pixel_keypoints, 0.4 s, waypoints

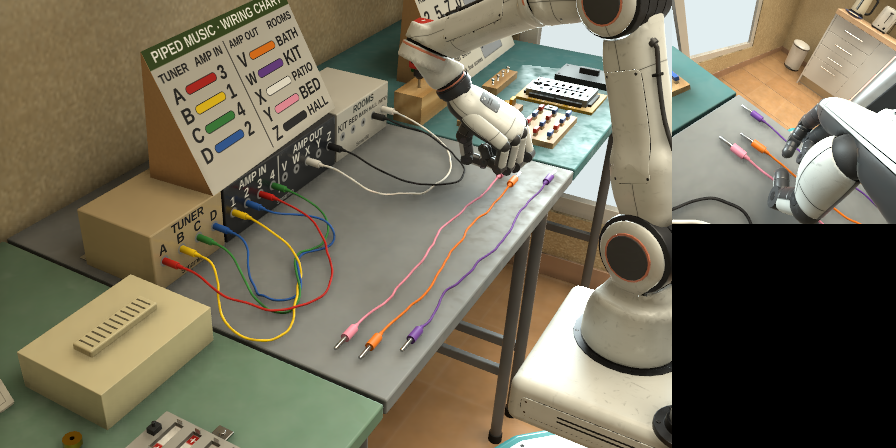R 302 -103 1612, 4 75 66, 93 21 -29, 7, tips 24 46 155, 25 87 157, 9 62 105, -14 57 94, -30 56 85. Base. Camera 800, 0 -85 -52

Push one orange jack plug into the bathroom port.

R676348513664421513680427510t500500500i500500500m500500500r500501500l500500500 B500500500
